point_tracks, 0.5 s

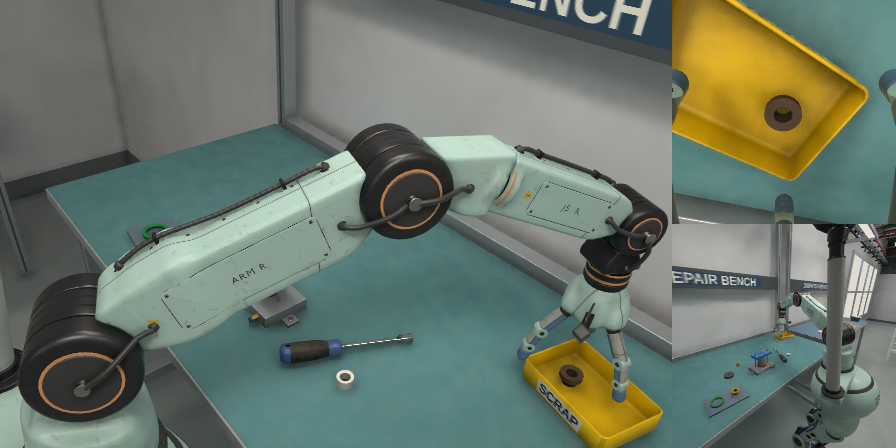R 373 204 921, -3 84 55, -44 -50 74, 142, tips 0 -82 147, 71 41 147, -71 41 147. Base. Camera 1591, 3 -83 -55
0: (597.7, 294.9, 0.856)
1: (618.0, 392.1, 0.861)
2: (539.9, 321.8, 0.982)
3: (0.000, -0.082, 0.147)
4: (0.071, 0.041, 0.147)
5: (-0.071, 0.041, 0.147)
base: (0.000, 0.000, 0.000)

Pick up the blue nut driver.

0: (551.5, 288.9, 0.862)
1: (564.2, 378.7, 0.878)
2: (506.2, 321.6, 0.978)
3: (0.000, -0.065, 0.146)
4: (0.053, 0.031, 0.146)
5: (-0.053, 0.031, 0.146)
